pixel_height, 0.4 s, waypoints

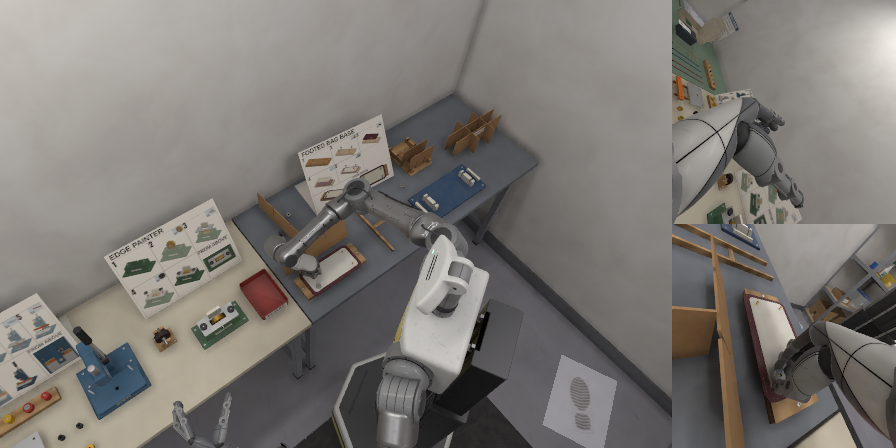R -35 1689 868, -1 100 0, 100 1 -5, 14, tips 16 35 134, 26 65 135, 7 64 136, -11 44 68. L -272 1248 279, -19 -17 97, 98 -2 19, 104, tips 9 10 133, 25 -112 135, 7 -113 135, -11 -113 131. Base. Camera 1735, 4 84 54, 100 -4 0

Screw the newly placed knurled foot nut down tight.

R308272045499606500486t501510498i499495499m499494497r500501495 L203401488500500500500 B500500500
